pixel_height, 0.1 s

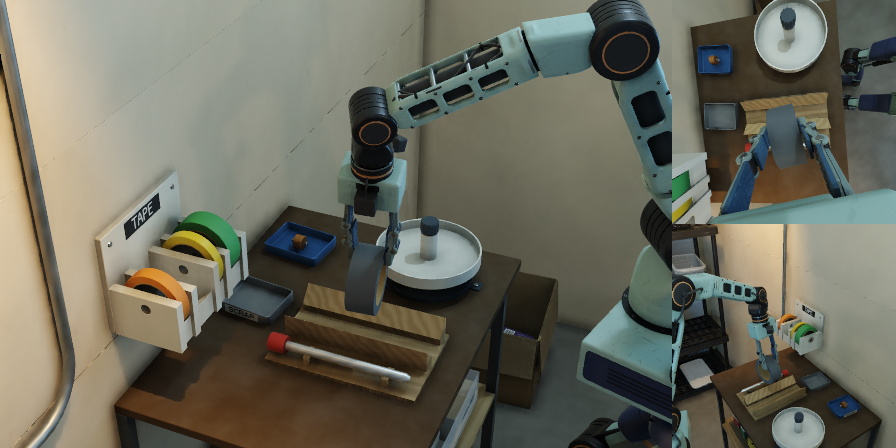R 47 966 1374, 1 97 23, 97 5 -25, 47. Base. Camera 1176, -1 56 83, 100 1 0

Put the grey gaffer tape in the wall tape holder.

R357243227506483503490 B500500500
